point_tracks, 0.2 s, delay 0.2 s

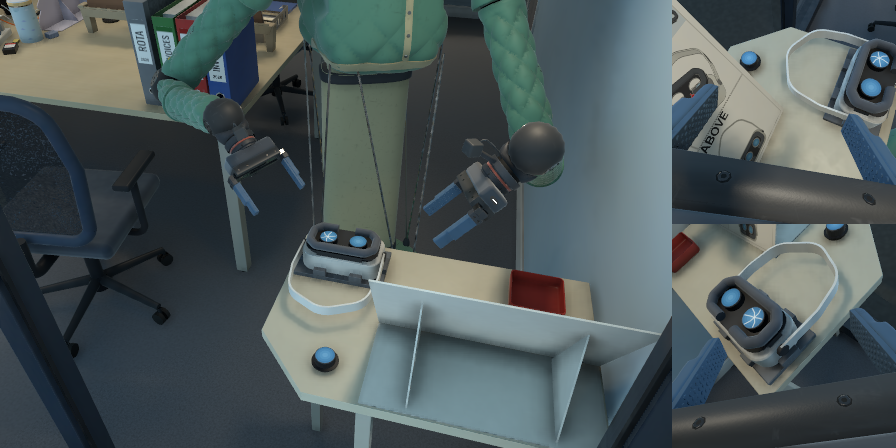R -126 -60 1172, 57 81 -11, -77 48 -41, 110. L 179 -1 977, -74 59 32, 0 -47 88, 110. Camera 855, 0 -78 -63
0: (245.1, 149.8, 1.185)
1: (300.5, 180.9, 1.199)
2: (250.7, 209.2, 1.145)
10: (491.4, 180.5, 0.939)
11: (429.9, 205.9, 1.034)
12: (441.7, 240.5, 0.920)

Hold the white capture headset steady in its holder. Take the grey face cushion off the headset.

0: (266.0, 162.1, 1.169)
1: (319.2, 191.7, 1.219)
2: (280.7, 222.8, 1.141)
10: (441.1, 179.7, 1.000)
11: (394.1, 199.8, 1.110)
12: (391.5, 235.9, 1.002)
